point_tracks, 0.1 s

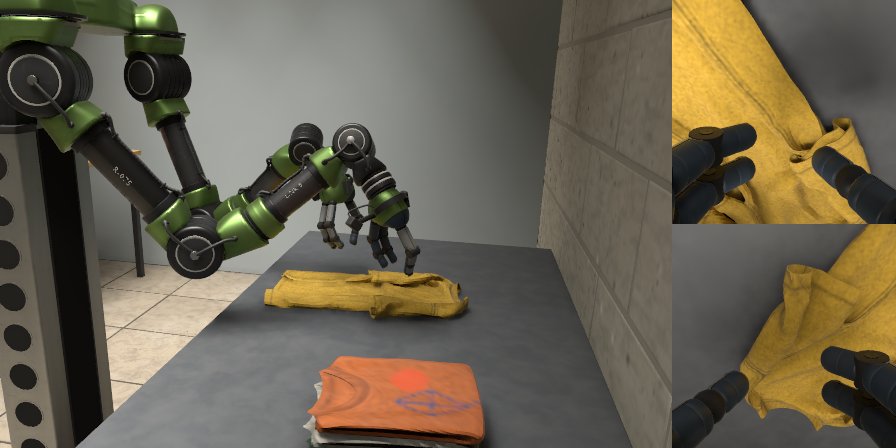R 118 74 1080, 21 89 41, -54 -25 81, 43, tips 0 -30 145, 12 30 146, -12 30 147. L 20 37 1297, 15 99 4, 74 -14 66, 33, tips 0 26 145, 12 -25 146, -12 -25 147. Base. Camera 1268, 1 -97 -26
0: (386.2, 205.2, 1.030)
1: (407.4, 267.0, 1.054)
2: (386.7, 256.8, 1.105)
3: (0.000, -0.030, 0.145)
4: (0.012, 0.030, 0.146)
5: (-0.012, 0.030, 0.147)
10: (335.9, 187.1, 1.292)
11: (352.1, 237.2, 1.315)
12: (335.2, 240.9, 1.279)
13: (0.000, 0.026, 0.145)
14: (0.012, -0.025, 0.146)
15: (-0.012, -0.025, 0.147)
base: (0.000, 0.000, 0.000)

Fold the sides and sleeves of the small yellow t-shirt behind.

0: (375.5, 215.3, 1.031)
1: (396.3, 275.9, 1.060)
2: (381.6, 263.2, 1.111)
3: (0.000, -0.027, 0.145)
4: (0.012, 0.028, 0.146)
5: (-0.012, 0.028, 0.146)
10: (349.2, 189.6, 1.312)
11: (365.7, 238.9, 1.331)
12: (352.6, 242.0, 1.289)
14: (0.012, -0.025, 0.147)
